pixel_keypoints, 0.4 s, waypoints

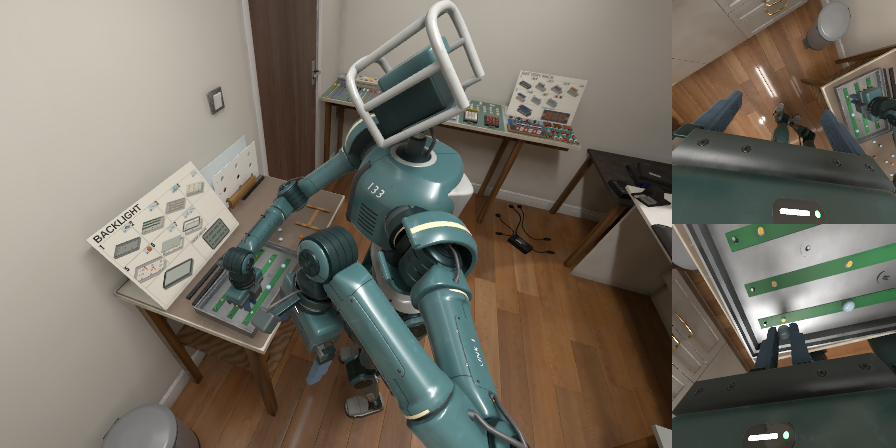R -260 243 921, -6 71 70, 38 -63 68, 16. L -64 200 508, -26 78 57, -50 -61 61, 110. Base. Camera 884, 5 -72 -69

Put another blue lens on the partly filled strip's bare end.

R408586506411625508416615501 L476608501 B500500500
